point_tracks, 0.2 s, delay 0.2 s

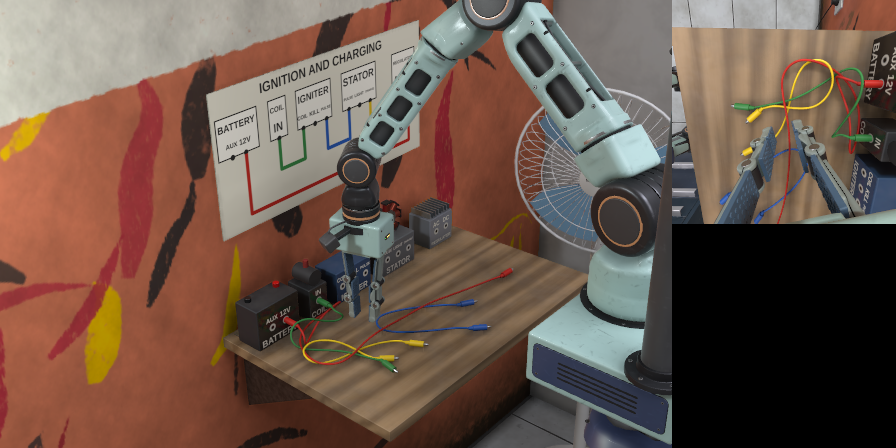R 51 147 1657, 4 88 47, -88 -18 43, 26. Base. Camera 986, -5 -89 -46
0: (361.4, 246.7, 1.601)
1: (375.2, 308.5, 1.647)
2: (352.0, 302.8, 1.667)
base: (0.000, 0.000, 0.000)

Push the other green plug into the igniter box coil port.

0: (376.2, 260.5, 1.569)
1: (390.5, 317.5, 1.630)
2: (365.7, 323.0, 1.619)
